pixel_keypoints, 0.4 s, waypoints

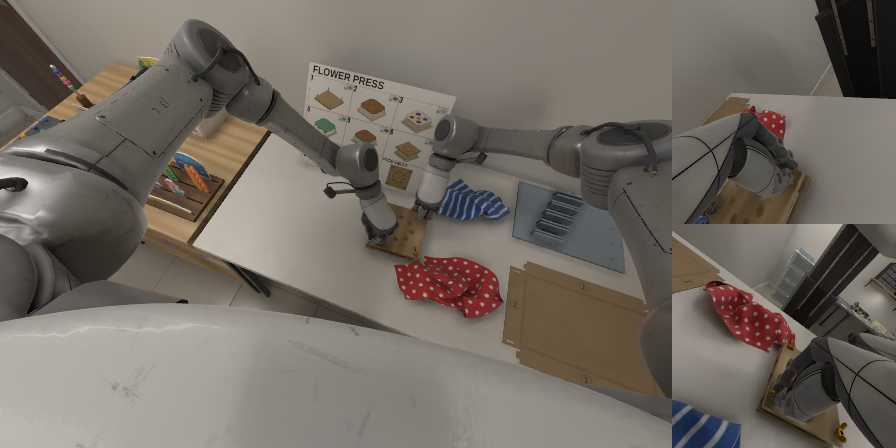R 257 -30 789, 1 47 88, -41 81 -42, 0, tips 18 46 133, 25 56 134, 4 56 135, -11 44 63. L 103 37 752, 0 46 89, -61 -71 37, 0, tips 18 -45 133, 28 -56 135, 6 -56 134, -11 -43 65. Base. Camera 735, 0 -47 -88

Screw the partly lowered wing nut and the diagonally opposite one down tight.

R601448503591482499585484507t502526487i497487494m501487493r500501498 L543487501537515502535523500t503475488i494515494m500511493r500499496 B500500500
